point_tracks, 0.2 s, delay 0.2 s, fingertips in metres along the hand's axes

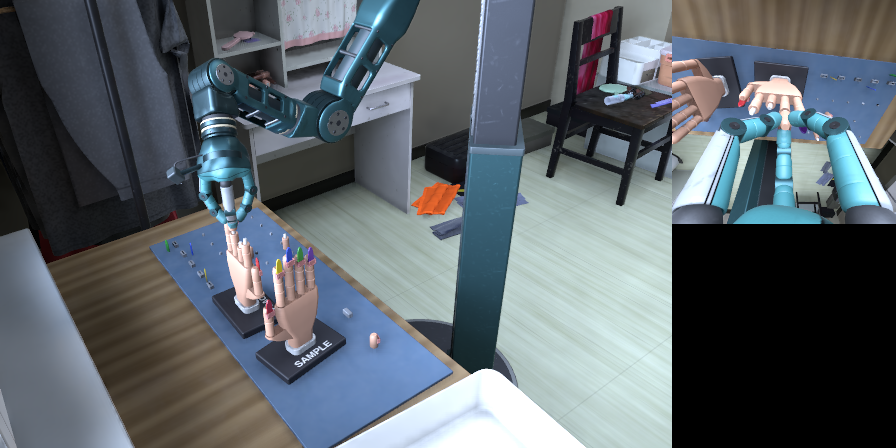R -189 -12 1084, 4 84 53, -19 -52 83, 10, tips 0 -12 152, 13 7 152, -12 7 152. Base. Camera 783, -4 -85 -53
0: (221.9, 156.9, 1.020)
1: (231.5, 220.7, 1.072)
2: (230.8, 212.3, 1.097)
3 thumb: (0.000, -0.012, 0.152)
4 index: (0.013, 0.007, 0.152)
5 middle: (-0.012, 0.007, 0.152)
base: (0.000, 0.000, 0.000)

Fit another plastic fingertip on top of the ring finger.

0: (222.8, 161.3, 1.025)
1: (232.3, 224.7, 1.077)
2: (231.6, 216.1, 1.102)
3 thumb: (0.000, 0.009, 0.139)
4 index: (-0.014, -0.008, 0.132)
5 middle: (0.014, -0.008, 0.133)
